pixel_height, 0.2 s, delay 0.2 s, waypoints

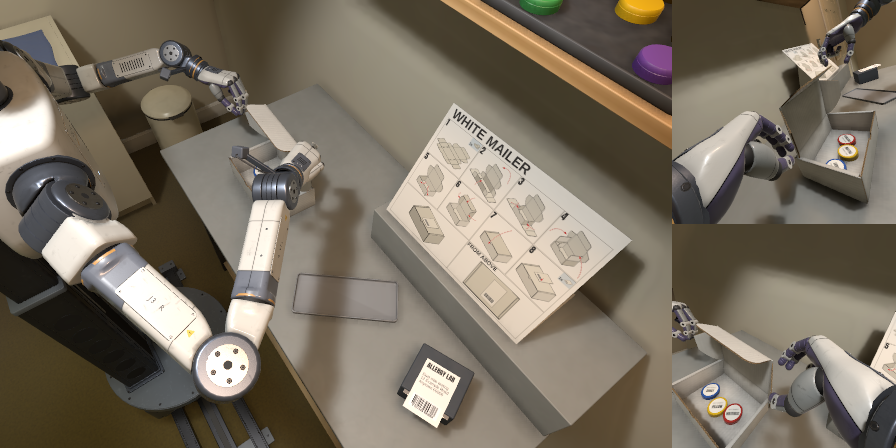R -94 749 684, -19 84 51, 61 -30 73, 45, tips 15 17 125, 24 76 125, 6 77 125, -10 40 66, -21 39 59. L -277 828 963, 41 84 -37, -87 48 14, 3, tips 15 -38 124, 24 -56 126, 7 -56 125, -10 -40 66, -21 -39 59. Base. Camera 997, 0 82 57, 100 0 0

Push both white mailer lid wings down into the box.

R308168235527484504501t500500500i500500500m500500500r500500500l501500499 L246097189471497495501t500501501i500500500m500501500l501500500 B500500500
